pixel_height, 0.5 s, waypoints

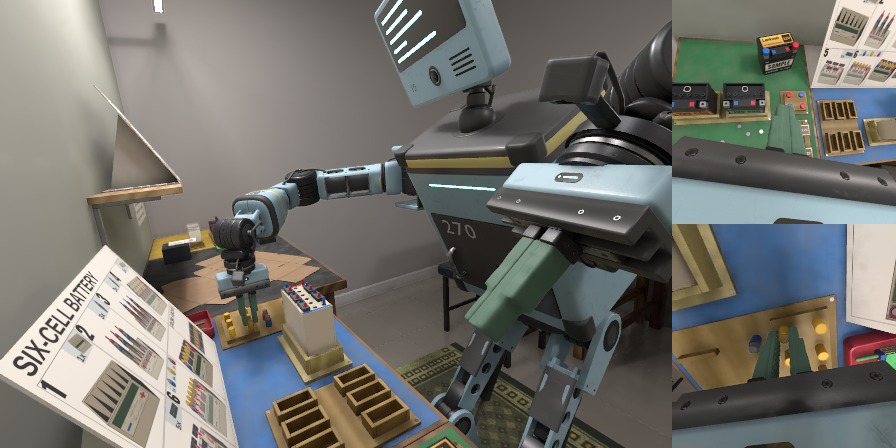R -241 364 697, 0 100 0, -90 0 -44, 12. L 97 124 207, -70 70 -15, -21 0 98, 0. Base. Camera 408, -2 22 98, 100 10 0

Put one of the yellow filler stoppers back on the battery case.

R245284131500500500488 L489316284500500500501 B500500500
